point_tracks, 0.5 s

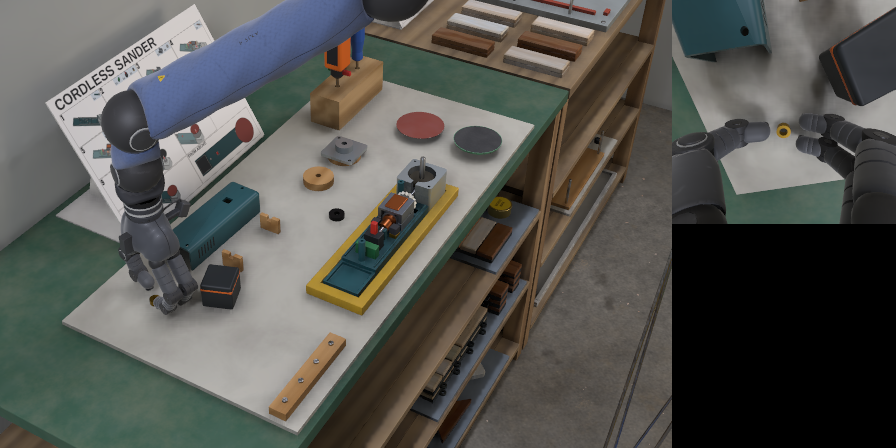R -299 118 1652, 1 77 63, 71 44 -55, 31, tips 0 -28 158, 15 26 160, -15 26 160. Base. Camera 1158, 0 -77 -63
0: (148.2, 238.8, 1.576)
1: (148.0, 286.0, 1.666)
2: (166.6, 300.8, 1.637)
3: (0.000, -0.028, 0.158)
4: (0.015, 0.026, 0.160)
5: (-0.015, 0.026, 0.160)
base: (0.000, 0.000, 0.000)

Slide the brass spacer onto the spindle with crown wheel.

0: (149.6, 241.8, 1.579)
1: (148.6, 288.7, 1.669)
2: (167.3, 303.7, 1.641)
3: (0.000, -0.027, 0.158)
4: (0.015, 0.027, 0.160)
